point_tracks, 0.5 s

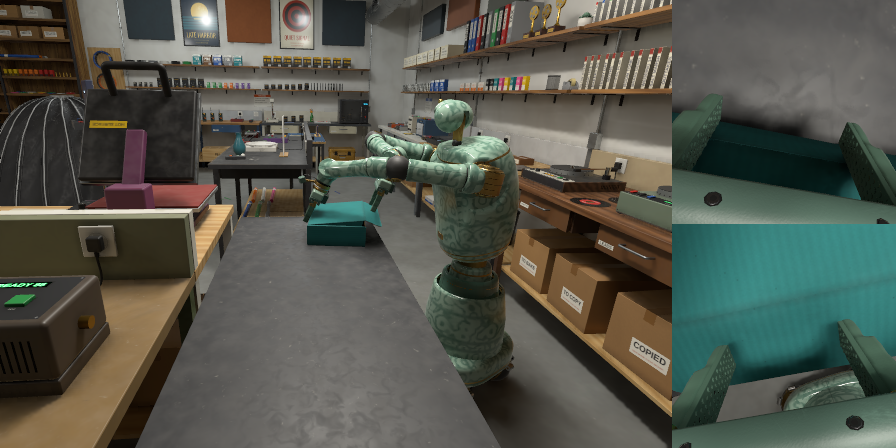R 149 -74 1558, -38 87 31, 2 -33 94, 80. L -117 -35 1586, -43 85 30, 3 -32 95, 91. Base. Camera 1349, 2 -95 -32
0: (384.4, 177.7, 1.521)
1: (372.8, 208.3, 1.511)
2: (371.0, 201.3, 1.606)
10: (318.7, 188.8, 1.549)
11: (307.8, 210.4, 1.638)
12: (305.1, 218.6, 1.534)
base: (0.000, 0.000, 0.000)

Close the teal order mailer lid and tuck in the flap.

0: (388.8, 181.2, 1.524)
1: (384.1, 213.6, 1.516)
2: (381.7, 206.3, 1.611)
10: (318.7, 189.0, 1.550)
11: (307.8, 210.6, 1.638)
12: (305.1, 218.7, 1.534)
